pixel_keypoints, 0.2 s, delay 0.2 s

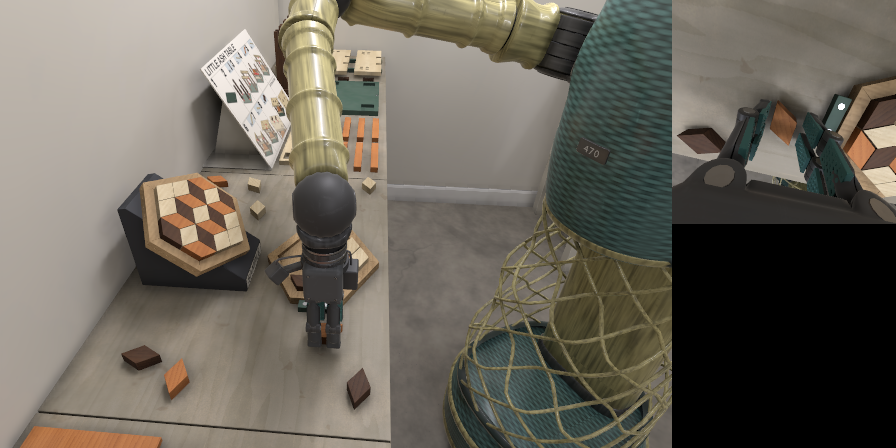R -17 162 724, 0 81 58, 8 -58 81, 45. Base. Camera 584, 0 -81 -58

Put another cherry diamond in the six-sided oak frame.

R488564501487665510490631492 B500500500
